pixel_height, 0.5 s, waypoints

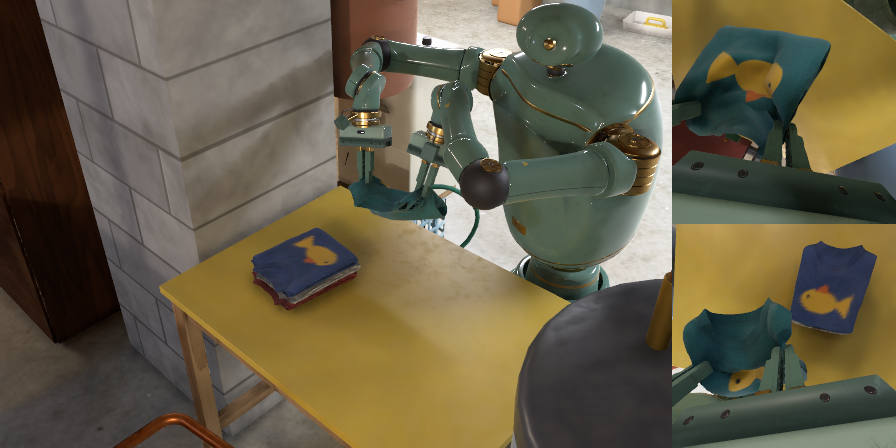R 39 858 1402, -2 93 -37, -89 15 42, 5. L 163 859 1342, -29 93 -22, 85 15 -51, 7. Base. Camera 1098, -2 58 82, 100 3 0

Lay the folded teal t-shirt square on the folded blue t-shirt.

R315180211505545496499 L355203209505544496499 B500500500
